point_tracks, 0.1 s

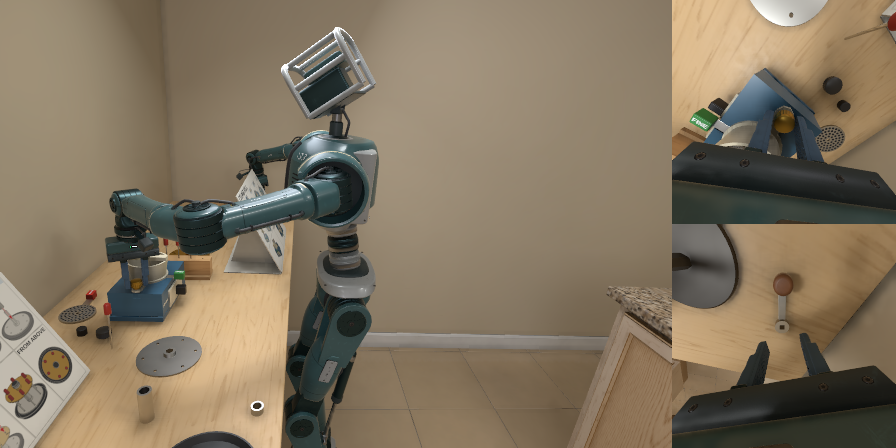R -367 -123 1870, 6 90 44, -65 -30 70, 44. L -503 145 965, -9 94 34, -83 12 -54, 30. Base. Camera 606, 8 -94 -33
0: (256.2, 174.4, 1.818)
1: (263.2, 199.5, 1.848)
2: (256.6, 196.2, 1.892)
10: (130.9, 236.6, 0.924)
11: (124.2, 282.7, 0.952)
12: (146.1, 278.7, 0.978)
base: (0.000, 0.000, 0.000)

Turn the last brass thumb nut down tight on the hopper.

0: (256.2, 174.4, 1.818)
1: (263.2, 199.5, 1.848)
2: (256.5, 196.2, 1.892)
10: (130.5, 236.9, 0.925)
11: (130.8, 281.8, 0.960)
12: (139.7, 280.2, 0.971)
